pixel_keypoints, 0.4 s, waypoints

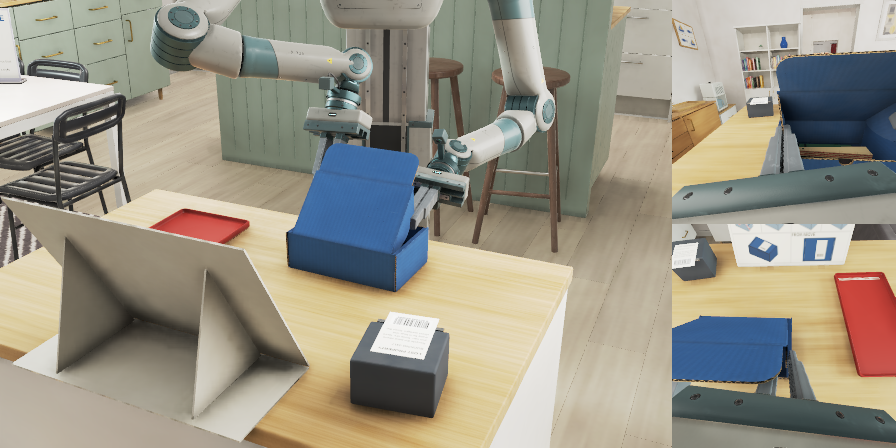R -29 -62 1527, -23 97 -11, -82 -13 56, 16. L 140 -7 1449, -40 50 -77, -92 -23 33, 2. Base. Camera 674, -2 -92 -40

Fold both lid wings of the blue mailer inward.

R500356502495445501478441503 L593448500569491499578494501 B501500500
